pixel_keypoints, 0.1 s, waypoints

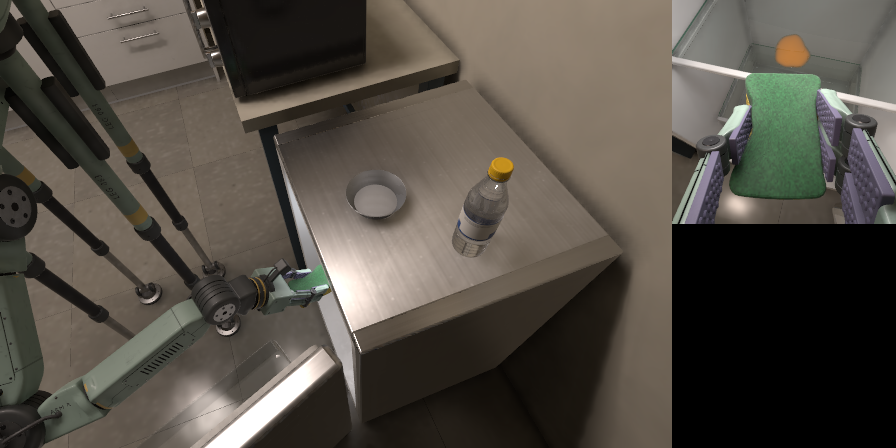R -58 137 903, 66 -1 75, 56 67 -49, 48. Camera 1491, -6 -56 -83

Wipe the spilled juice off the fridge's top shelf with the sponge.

R445590559479568545491597548
